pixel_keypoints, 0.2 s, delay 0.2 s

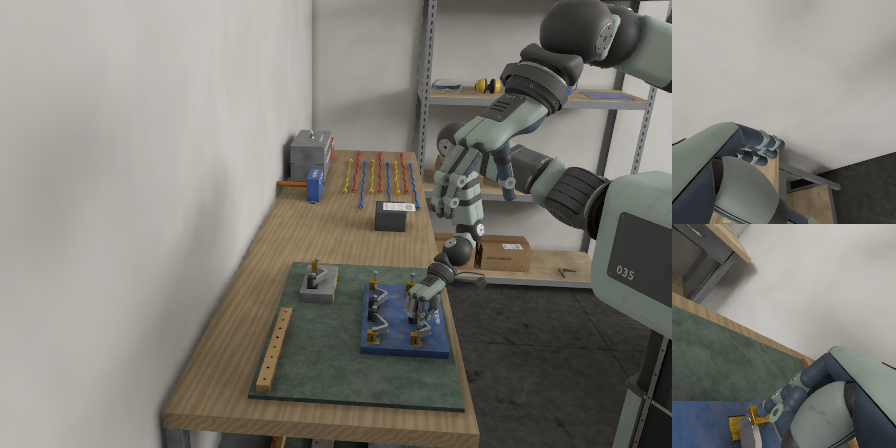R 189 230 1234, -22 97 8, -72 -10 -69, 0, tips 18 37 68, 15 39 104, 5 37 63, -8 34 55. L 155 -28 603, -1 93 38, 90 -15 40, 81, tips 13 10 103, 18 -89 104, 3 -89 105, -11 -90 102. Base. Camera 1613, 2 -93 -38

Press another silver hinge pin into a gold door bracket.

R594582505584658506579658506t500500500i499503501m500500500r500499500 L649297501671452501599470501 B500500500
